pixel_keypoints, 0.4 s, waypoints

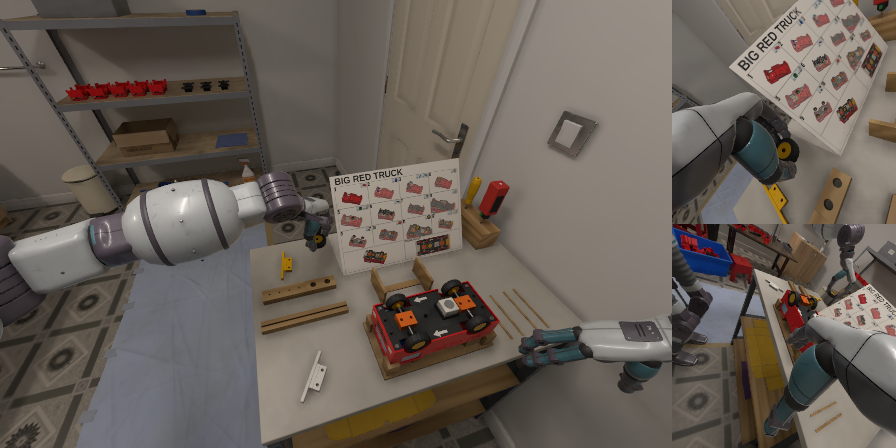R 458 280 512, 0 76 65, -93 -23 27, 119, tips 18 -19 150, 31 140 150, 6 144 153. L -52 38 772, 3 73 68, -33 65 -68, 43, tips 22 -24 153, 34 -87 155, 9 -88 154. Base. Camera 664, 0 -76 -66

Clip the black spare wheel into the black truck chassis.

R782674499t500500501i500502500 L491456409491519423497502415t502481497i499509498m500511497 B500500500
